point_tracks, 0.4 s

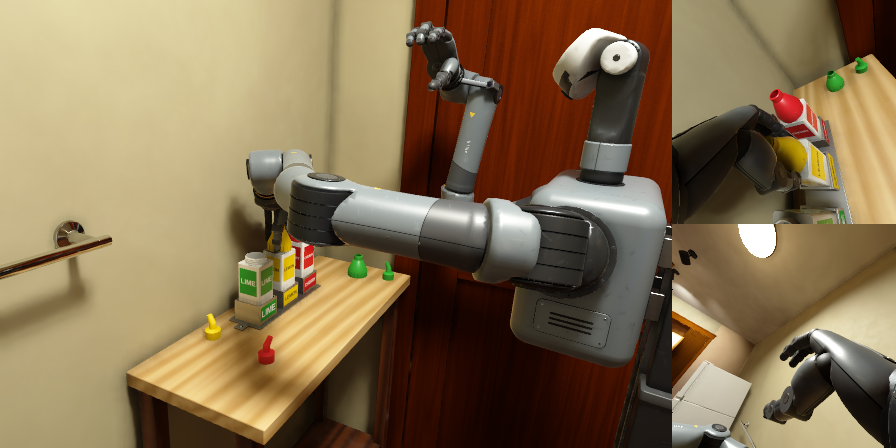R 178 -304 877, -49 52 -70, -23 -85 -47, 68, tips 17 4 124, 27 89 125, 6 89 125, -16 89 121. L -136 42 1116, -5 96 28, -4 28 -96, 50, tips 17 -14 123, 27 -80 125, 6 -80 125, -15 -73 121. Base. Camera 521, 4 -96 -28
0: (449.5, 45.6, 0.961)
1: (432.5, 84.9, 0.897)
2: (426.2, 37.3, 0.856)
3: (0.017, 0.004, 0.124)
4: (0.027, 0.089, 0.125)
5: (0.006, 0.089, 0.125)
6: (-0.016, 0.089, 0.121)
10: (279.3, 191.5, 1.082)
11: (276.0, 245.1, 1.082)
12: (280.5, 236.1, 1.149)
13: (0.017, -0.014, 0.123)
14: (0.027, -0.080, 0.125)
15: (0.006, -0.080, 0.125)
16: (-0.015, -0.073, 0.121)
base: (0.000, 0.000, 0.000)

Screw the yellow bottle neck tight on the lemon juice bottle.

0: (449.5, 45.6, 0.961)
1: (432.6, 85.0, 0.898)
2: (426.2, 37.1, 0.856)
4: (0.028, 0.088, 0.125)
6: (-0.017, 0.089, 0.121)
10: (278.9, 192.1, 1.082)
11: (274.8, 244.6, 1.089)
12: (282.0, 237.7, 1.141)
13: (0.019, -0.035, 0.119)
14: (0.026, -0.066, 0.123)
15: (0.006, -0.073, 0.123)
